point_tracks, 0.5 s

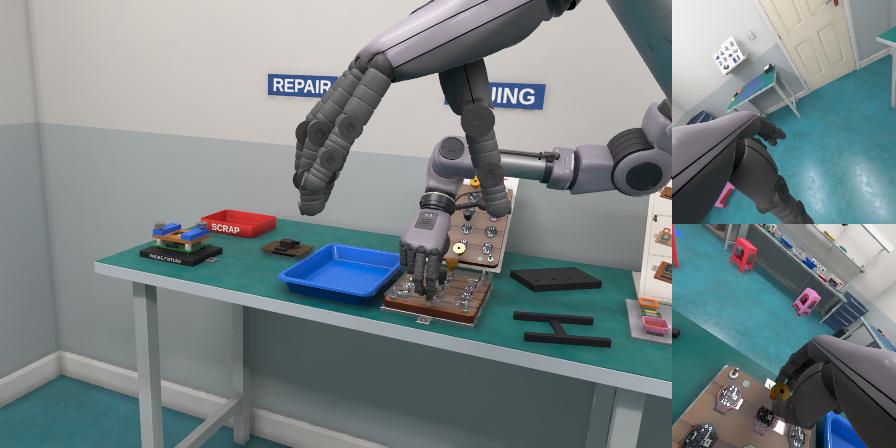R 170 114 1028, -3 97 26, -45 22 -87, 16, tips 13 31 124, 22 63 126, 5 61 125, -11 40 60, -27 38 55. L 46 -19 371, -4 97 25, 100 5 -6, 96, tips 15 12 123, 26 -105 124, 5 -106 125, -16 -106 122, -40 -102 103. Base. Camera 421, 4 -97 -25
0: (433.8, 222.2, 0.996)
1: (431.9, 283.1, 1.043)
2: (425.9, 289.4, 1.012)
3: (0.013, 0.031, 0.124)
4: (0.022, 0.063, 0.126)
5: (0.005, 0.061, 0.125)
6: (-0.011, 0.040, 0.060)
7: (-0.027, 0.038, 0.055)
10: (418.8, -2.4, 0.340)
11: (495.3, 198.1, 0.367)
12: (317.0, 189.5, 0.374)
13: (0.015, 0.012, 0.123)
14: (0.026, -0.105, 0.124)
15: (0.005, -0.106, 0.125)
16: (-0.016, -0.106, 0.122)
17: (-0.040, -0.102, 0.103)
base: (0.000, 0.000, 0.000)

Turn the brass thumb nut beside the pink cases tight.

0: (434.6, 222.4, 0.995)
1: (435.4, 286.9, 1.025)
2: (423.7, 286.4, 1.025)
3: (0.019, 0.063, 0.109)
4: (0.020, 0.044, 0.119)
5: (0.005, 0.047, 0.117)
6: (-0.011, 0.041, 0.057)
7: (-0.027, 0.039, 0.051)
10: (419.2, -2.3, 0.340)
11: (495.6, 198.2, 0.367)
12: (317.2, 189.5, 0.374)
